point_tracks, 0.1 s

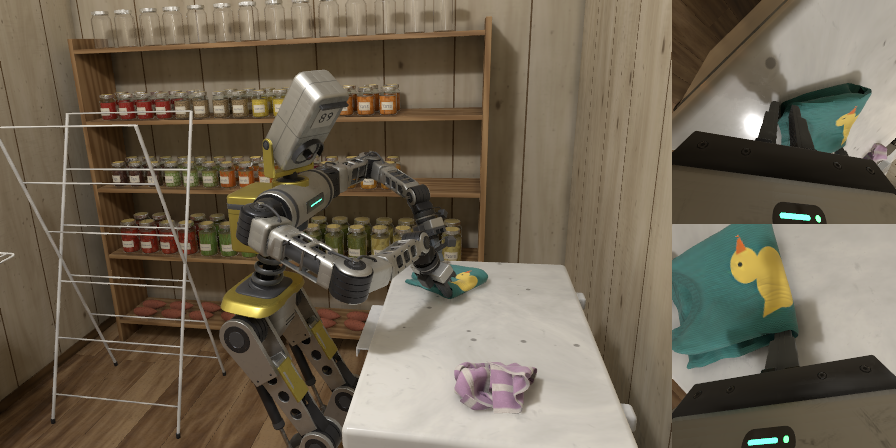R 306 188 1592, 50 66 57, 60 21 -77, 0. L 318 108 1805, 28 96 -9, 39 -20 -90, 16. Base. Camera 1535, -4 -95 -30
0: (428.4, 264.2, 1.524)
1: (443.3, 290.0, 1.599)
2: (448.8, 292.2, 1.584)
10: (425.4, 220.9, 1.816)
11: (439.9, 256.8, 1.789)
12: (433.6, 258.4, 1.821)
base: (0.000, 0.000, 0.000)

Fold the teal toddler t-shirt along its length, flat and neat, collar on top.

0: (428.5, 264.8, 1.524)
1: (443.3, 290.7, 1.600)
2: (448.8, 292.9, 1.584)
10: (424.0, 219.9, 1.820)
11: (438.4, 255.7, 1.793)
12: (432.2, 257.3, 1.826)
